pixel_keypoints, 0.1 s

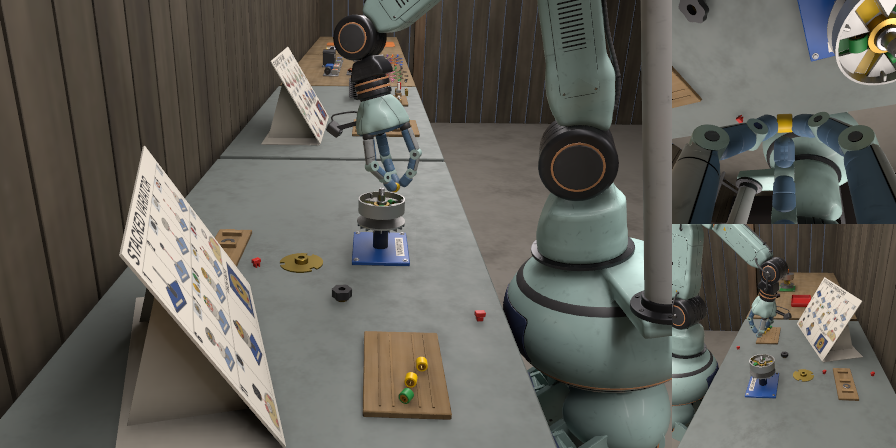R 107 -75 1102, 26 95 18, 76 -32 57, 11, tips 0 -14 147, 13 8 147, -10 6 145. Base. Camera 512, 0 -93 -37

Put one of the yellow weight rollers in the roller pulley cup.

R538322543553419545563414537t500503499i497495498m500500500 B500500500
